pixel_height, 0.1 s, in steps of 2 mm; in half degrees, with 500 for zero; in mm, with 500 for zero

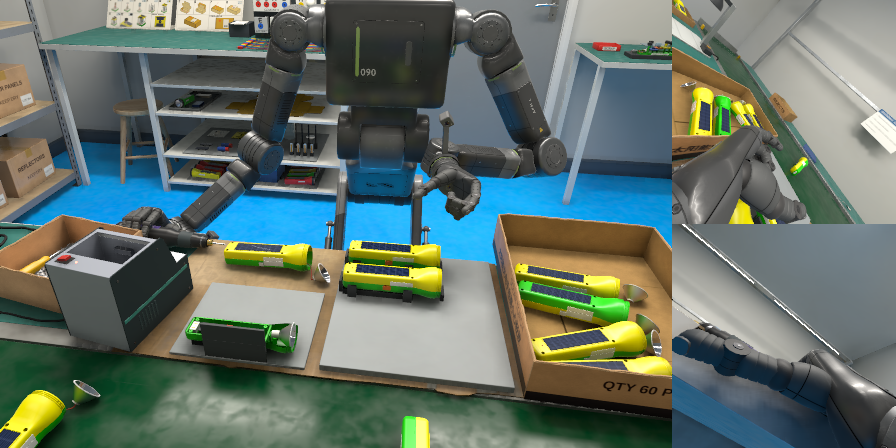R -409 547 875, -15 2 -99, 0 -100 -2, 29, tips 122 1 32, 20 45 120, 5 46 118, -11 46 114, -26 52 105. L 196 406 794, -60 5 -80, -80 0 60, 55, tips 14 1 125, 15 -94 125, 6 -44 74, -10 -40 66, -21 -39 60. Camera 1322, 0 50 87, 100 -1 0

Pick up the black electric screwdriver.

R139242386501500499499t500499500i501501500m500500499r500500500l508488493 L442200458500500500501t500501499m500500500r500500499l500500500
